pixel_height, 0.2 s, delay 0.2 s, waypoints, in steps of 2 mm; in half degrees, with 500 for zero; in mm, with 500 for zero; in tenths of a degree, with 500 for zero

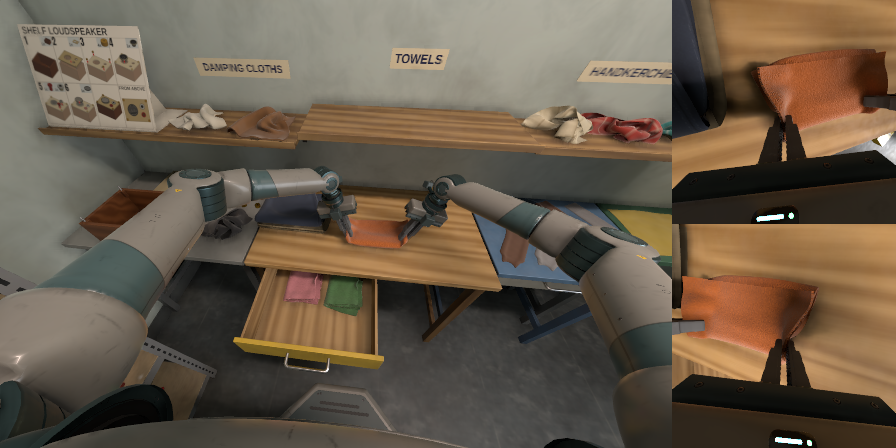R 254 663 531, -31 95 3, 95 31 -9, 9. L 47 663 552, 31 95 -3, 94 -31 -10, 7. Base. Camera 1487, 0 74 67, 100 0 0

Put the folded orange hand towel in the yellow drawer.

R406232438500500500497 L347228438500500500498 B500499500
